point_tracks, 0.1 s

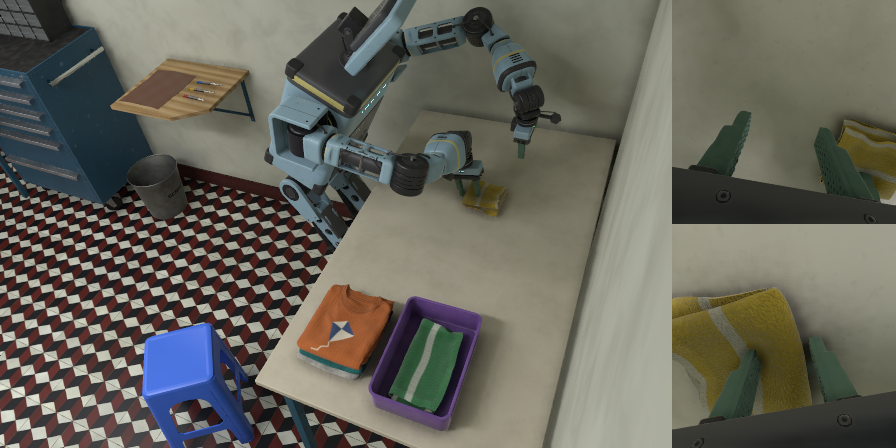R 451 -107 1887, 32 74 60, -83 -9 55, 46. L 618 -251 1835, 20 59 78, -44 77 -46, 60. Base. Camera 2118, -13 -70 -70
0: (462.2, 162.9, 1.816)
1: (478.2, 191.9, 1.869)
2: (459.5, 190.7, 1.905)
10: (525.7, 119.7, 1.741)
11: (519.7, 155.1, 1.817)
12: (526.7, 138.0, 1.853)
base: (0.000, 0.000, 0.000)

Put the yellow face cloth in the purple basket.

0: (462.1, 163.0, 1.816)
1: (478.1, 191.9, 1.869)
2: (461.1, 191.2, 1.903)
10: (525.7, 119.7, 1.741)
11: (519.7, 155.1, 1.817)
12: (526.7, 138.0, 1.854)
